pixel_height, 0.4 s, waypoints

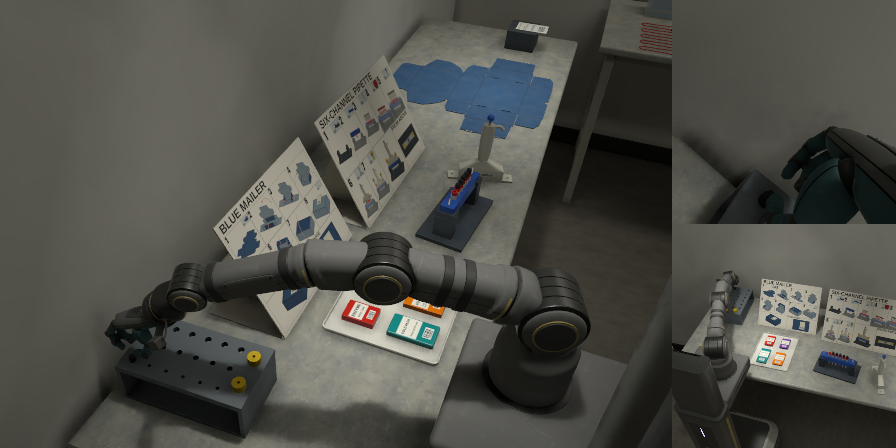R -351 881 719, -15 98 -10, -92 -10 37, 10, tips 15 24 90, 14 56 92, 6 36 62. Base. Camera 991, 1 63 78, 100 -2 0

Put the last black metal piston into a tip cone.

R131350110500500500501t500500500i500500500m500501499
